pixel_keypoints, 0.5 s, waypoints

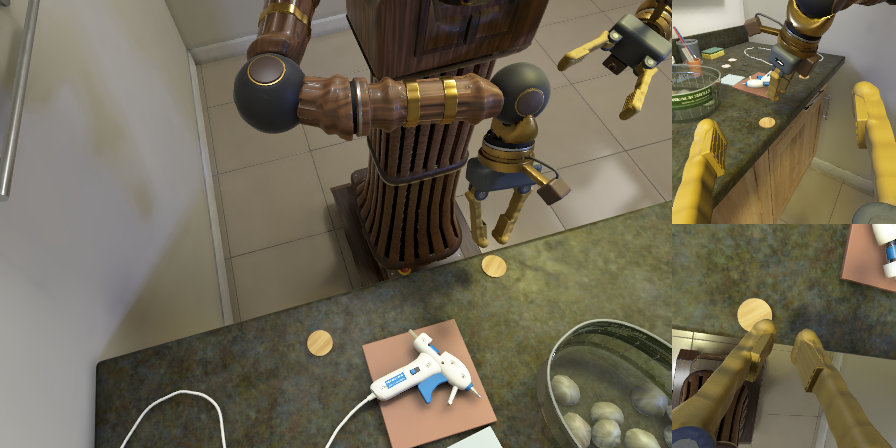R 231 15 627, 5 83 56, -98 15 -13, 15. L 389 -206 621, -69 68 -25, -72 -68 15, 100. Camera 1566, -7 -49 -87

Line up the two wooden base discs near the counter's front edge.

R690387511684495510663500511 L801223500728254500793330500
